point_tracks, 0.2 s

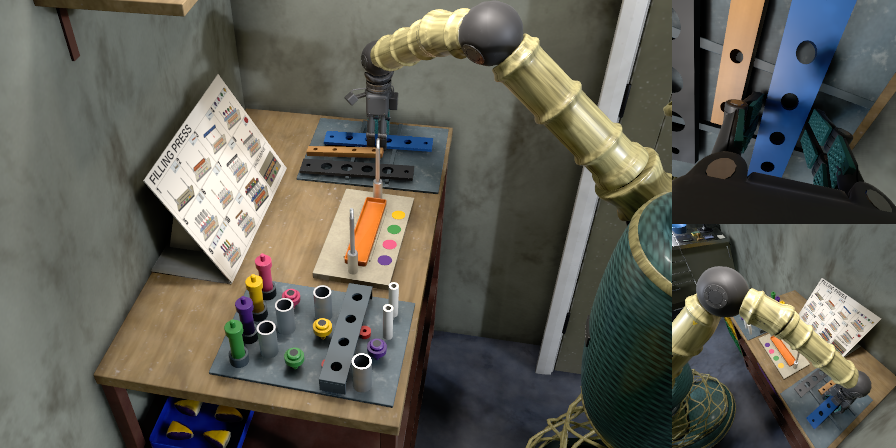R 112 -230 1932, 3 75 66, 16 -65 74, 61. Camera 1140, -3 -75 -66
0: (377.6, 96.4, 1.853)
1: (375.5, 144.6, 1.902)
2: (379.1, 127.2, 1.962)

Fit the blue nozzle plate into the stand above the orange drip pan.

0: (377.7, 96.5, 1.853)
1: (376.0, 142.5, 1.909)
2: (378.7, 129.3, 1.955)
